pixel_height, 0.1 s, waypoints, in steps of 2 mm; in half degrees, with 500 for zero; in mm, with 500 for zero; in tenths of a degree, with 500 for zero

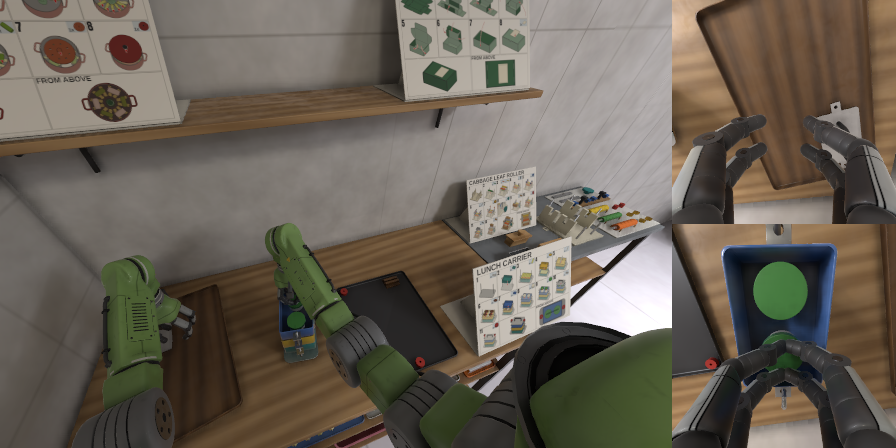R -133 693 462, -1 100 1, -99 -1 -17, 0, tips 18 -2 145, 18 7 145, -18 5 145, -18 -4 145. L -453 692 347, 0 100 0, -98 0 -17, 40, tips 18 28 146, 18 -28 146, -18 -28 147, -18 28 147. Base. Camera 1693, 0 64 77, 100 0 0

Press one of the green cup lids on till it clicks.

R294298493499500499501t500532476i500454462m500456462r500544462 L176330500500500500501t500500500i500500500m500500500r500501500 B500500500
